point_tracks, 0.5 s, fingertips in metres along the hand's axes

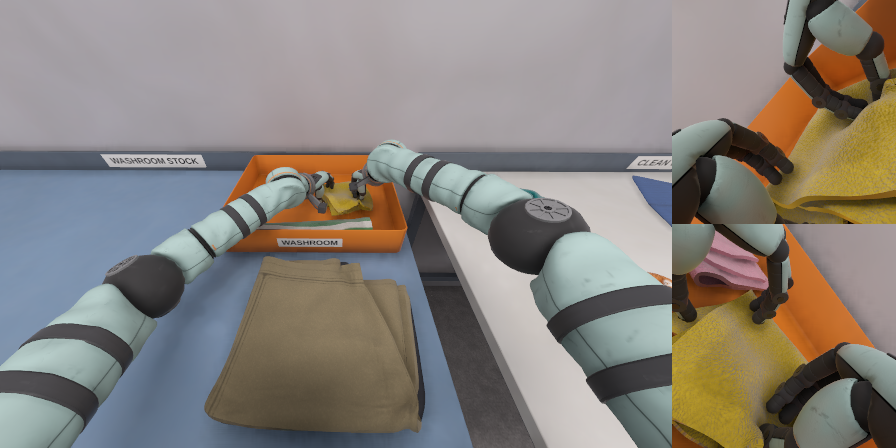R 66 -80 668, -2 68 73, -31 -70 64, 10, tips 13 29 103, 18 51 105, 3 53 105. L -29 -91 673, 18 39 90, -38 88 -30, 44, tips 12 -11 104, 18 -68 105, 3 -69 105. Base. Head 0 26. Camera 1227, 0 -73 -68
0: (361.3, 160.7, 0.580)
1: (358.9, 199.5, 0.658)
2: (355.2, 193.1, 0.678)
3 thumb: (0.013, 0.029, 0.103)
4 index: (0.018, 0.051, 0.105)
5 middle: (0.003, 0.053, 0.105)
10: (314.9, 168.7, 0.564)
11: (321.2, 201.9, 0.663)
12: (329.6, 184.0, 0.682)
13 thumb: (0.012, -0.011, 0.104)
14 index: (0.018, -0.068, 0.105)
15 middle: (0.003, -0.069, 0.105)
base: (0.000, 0.000, 0.000)
head: (0.001, 0.451)

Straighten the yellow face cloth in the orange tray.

0: (361.1, 161.6, 0.583)
1: (359.0, 200.6, 0.660)
2: (354.8, 193.6, 0.681)
3 thumb: (0.013, 0.027, 0.104)
4 index: (0.018, 0.053, 0.105)
5 middle: (0.003, 0.053, 0.106)
10: (315.1, 162.4, 0.555)
11: (321.2, 197.4, 0.653)
12: (329.8, 180.3, 0.672)
13 thumb: (0.013, -0.016, 0.105)
14 index: (0.018, -0.062, 0.105)
15 middle: (0.003, -0.066, 0.105)
base: (0.000, 0.000, -0.001)
